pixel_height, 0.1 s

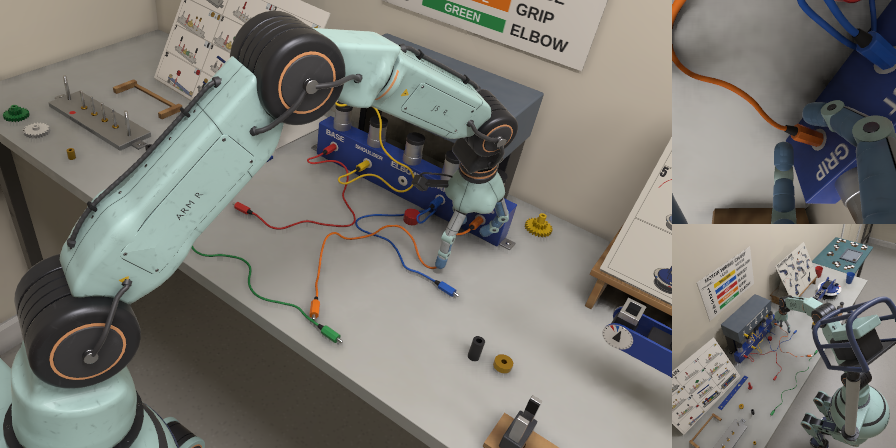R 295 686 841, 17 96 21, 60 -27 76, 82, tips 0 -95 137, 23 13 147, -22 13 147. Base. Camera 729, 5 64 77, 100 -8 0

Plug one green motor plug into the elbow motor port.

R469227044500500500504t500494497i500500500m500500500
